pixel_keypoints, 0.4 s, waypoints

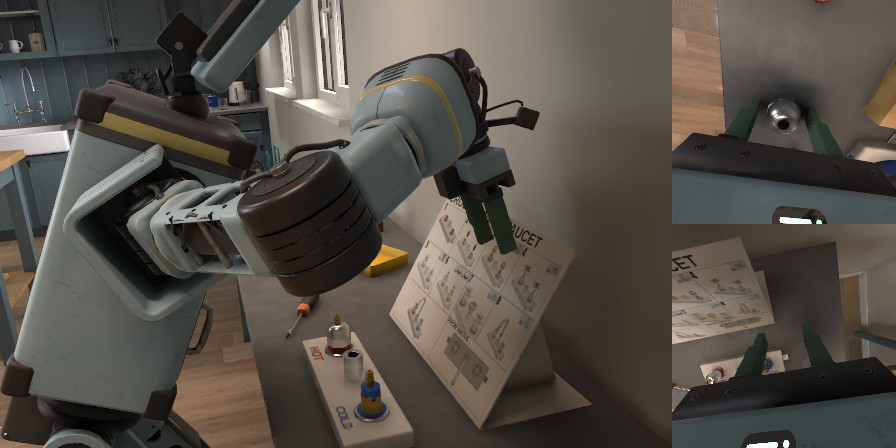R 205 18 768, 37 89 27, 25 18 -95, 48. L -247 36 1849, 7 95 29, 98 -12 18, 64. Base. Camera 570, -7 -95 -29

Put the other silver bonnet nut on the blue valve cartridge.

R628392500 L416460500428514498412517502 B500500500
